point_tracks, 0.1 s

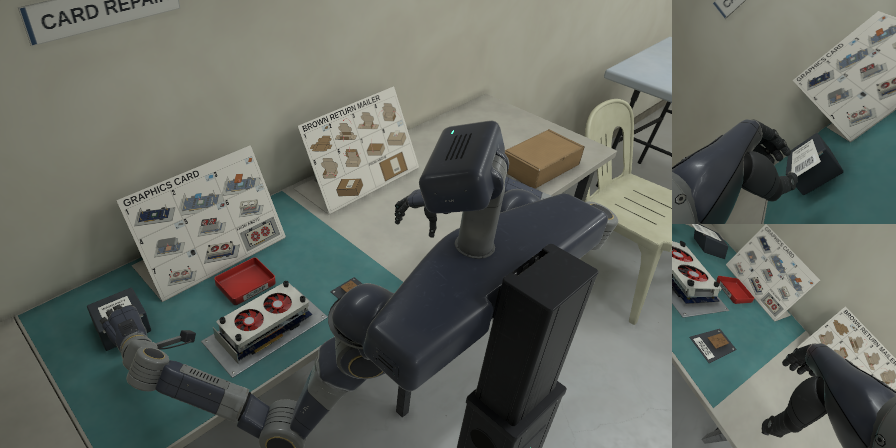R 215 5 1606, -9 74 67, -86 -39 32, 84, tips 15 -3 125, 21 96 126, 4 96 125, -12 97 122, -28 97 106. L -478 239 1372, -34 29 90, 44 89 -12, 26, tips 15 -26 124, 21 -67 125, 4 -67 125, -13 -68 122, -28 -70 109. Base. Camera 1988, 0 -78 -63
0: (422.4, 190.8, 1.526)
1: (431.6, 232.5, 1.589)
2: (397.0, 217.6, 1.622)
3: (0.015, -0.003, 0.125)
4: (0.021, 0.096, 0.126)
5: (0.004, 0.096, 0.125)
6: (-0.012, 0.097, 0.122)
7: (-0.028, 0.097, 0.106)
10: (130.7, 318.6, 1.265)
11: (133.2, 334.9, 1.369)
12: (125.4, 316.8, 1.375)
13: (0.015, -0.026, 0.124)
14: (0.021, -0.067, 0.125)
15: (0.004, -0.067, 0.125)
16: (-0.013, -0.068, 0.122)
17: (-0.028, -0.070, 0.109)
base: (0.000, 0.000, 0.000)

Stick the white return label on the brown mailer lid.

0: (422.3, 190.8, 1.526)
1: (431.4, 232.5, 1.590)
2: (397.0, 217.6, 1.622)
3: (0.015, -0.002, 0.125)
4: (0.021, 0.096, 0.125)
6: (-0.013, 0.097, 0.122)
10: (135.7, 333.0, 1.298)
11: (133.9, 339.1, 1.408)
12: (126.6, 321.5, 1.405)
13: (0.015, -0.026, 0.125)
